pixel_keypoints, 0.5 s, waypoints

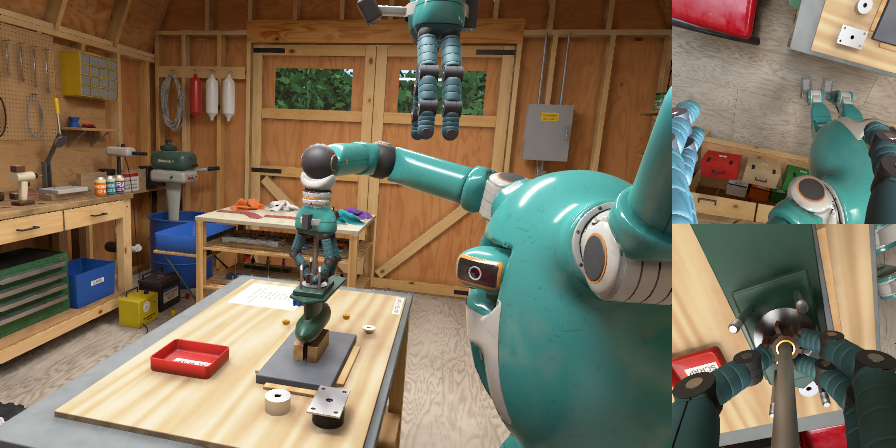R -48 106 1014, -6 98 16, 89 13 -43, 12, tips 0 -14 144, 12 16 146, -12 14 146. L 100 -107 532, -5 98 17, 4 -17 98, 126, tips 0 75 145, 12 -74 147, -12 -74 147. Base. Camera 485, 5 -98 -17

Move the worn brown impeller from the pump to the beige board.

R480458494473543491482545496t500535477i500470484m500469483 L599179500581355500601349500 B500500500
